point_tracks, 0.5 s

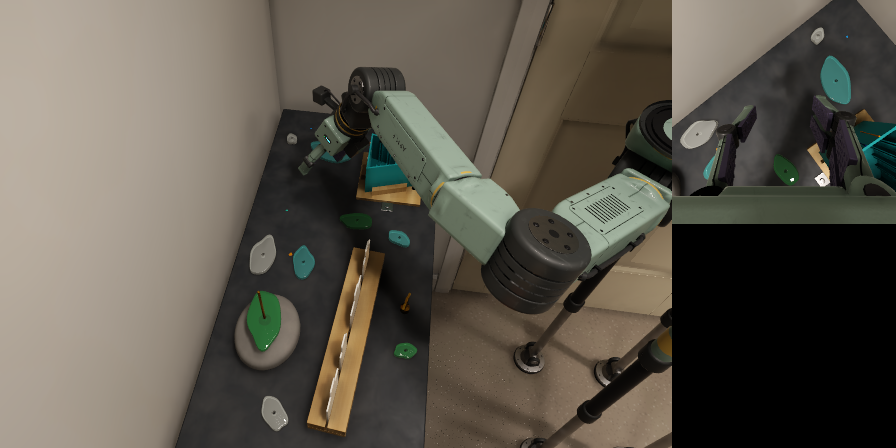R -30 -128 1022, -37 32 87, 71 -50 49, 69. Camera 840, 0 -60 -80
0: (343.7, 127.9, 0.917)
1: (302.7, 167.7, 1.000)
2: (336.0, 147.4, 1.044)

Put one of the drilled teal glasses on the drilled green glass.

0: (365.1, 107.8, 1.000)
1: (321.2, 144.9, 1.075)
2: (344.8, 121.7, 1.123)
